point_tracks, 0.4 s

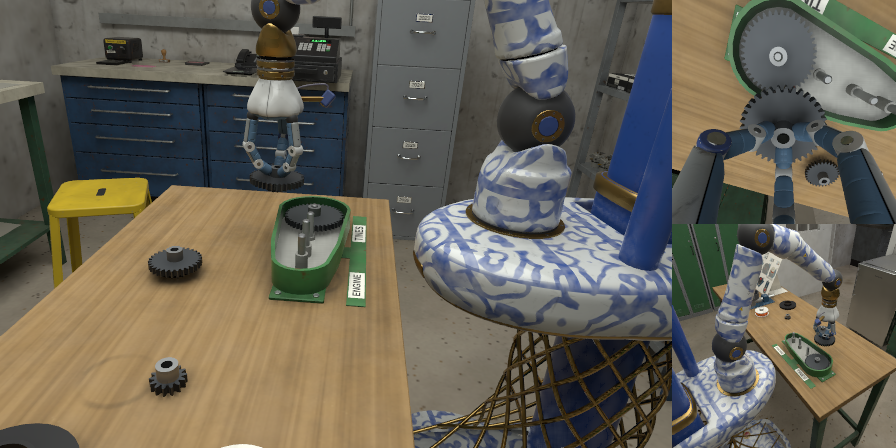R -104 -99 836, -5 91 41, -19 40 -90, 16, tips 0 -18 146, 14 9 146, -12 7 145. Base. Camera 387, 5 -91 -40
0: (274.8, 94.9, 0.786)
1: (278.0, 162.8, 0.852)
2: (271.6, 169.0, 0.819)
3: (0.000, -0.018, 0.146)
4: (0.014, 0.009, 0.146)
5: (-0.012, 0.007, 0.145)
base: (0.000, 0.000, 0.000)

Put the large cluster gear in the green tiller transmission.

0: (308.0, 108.5, 0.762)
1: (308.4, 178.8, 0.821)
2: (305.3, 182.9, 0.801)
3: (0.000, 0.000, 0.137)
4: (-0.007, -0.005, 0.132)
5: (0.009, -0.005, 0.132)
